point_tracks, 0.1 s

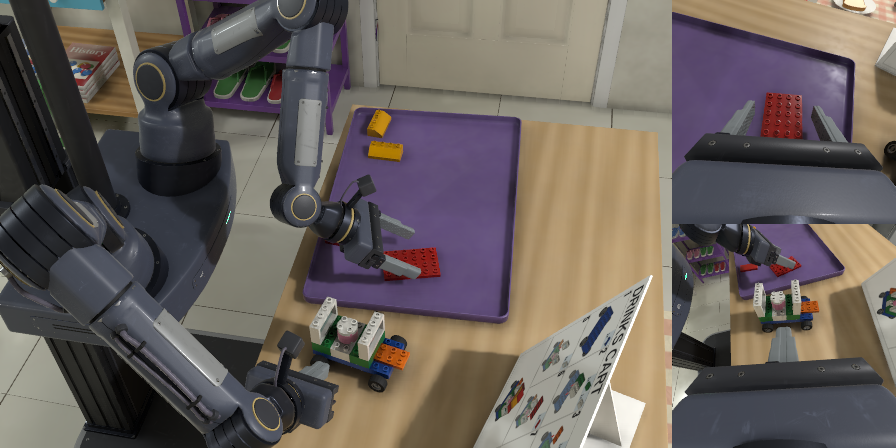R -23 205 1177, 37 -14 92, 91 24 -33, 0. L 124 47 1436, 84 35 41, 5 71 -71, 82. Base. Camera 1093, -7 -71 -71
0: (281.5, 399.5, 1.067)
1: (311.9, 368.4, 1.181)
2: (324.9, 372.7, 1.174)
10: (348.7, 226.1, 1.387)
11: (411.3, 273.2, 1.400)
12: (404.7, 229.3, 1.472)
base: (0.000, 0.000, 0.000)

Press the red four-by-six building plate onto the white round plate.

0: (281.4, 399.4, 1.067)
1: (311.8, 368.3, 1.181)
2: (324.9, 372.6, 1.174)
10: (349.3, 233.0, 1.399)
11: (411.4, 279.7, 1.412)
12: (404.9, 235.9, 1.484)
